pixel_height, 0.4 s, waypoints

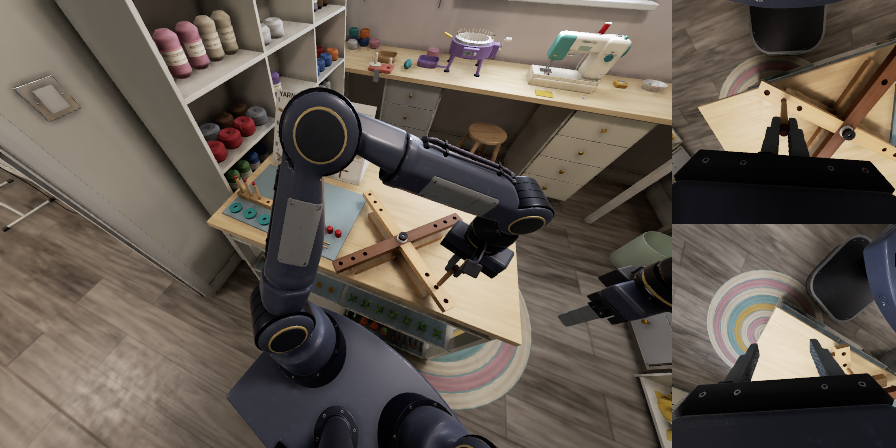R 470 441 113, 0 100 0, -98 0 -22, 70. L 274 481 225, 0 100 0, -71 0 71, 11. Base. Head 37 54. Camera 673, 0 81 59, 100 0 0

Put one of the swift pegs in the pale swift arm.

R585313232500500500500 L449272168500500500489 B500500500
